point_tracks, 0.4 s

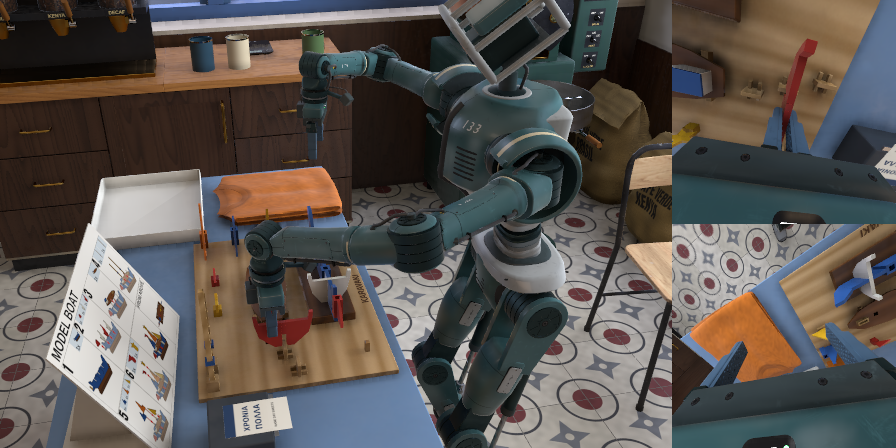R -52 -203 1739, 1 87 49, -11 49 -86, 110. L -130 211 1360, 1 87 50, 20 49 -85, 7. Base. Camera 1809, -1 -87 -50
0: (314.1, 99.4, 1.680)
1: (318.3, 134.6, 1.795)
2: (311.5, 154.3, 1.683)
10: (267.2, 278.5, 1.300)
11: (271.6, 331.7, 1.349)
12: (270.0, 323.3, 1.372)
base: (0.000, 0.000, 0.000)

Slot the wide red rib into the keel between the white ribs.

0: (314.2, 99.6, 1.680)
1: (318.4, 134.7, 1.795)
2: (311.6, 154.4, 1.683)
10: (266.6, 247.5, 1.276)
11: (270.9, 301.8, 1.327)
12: (269.7, 295.8, 1.345)
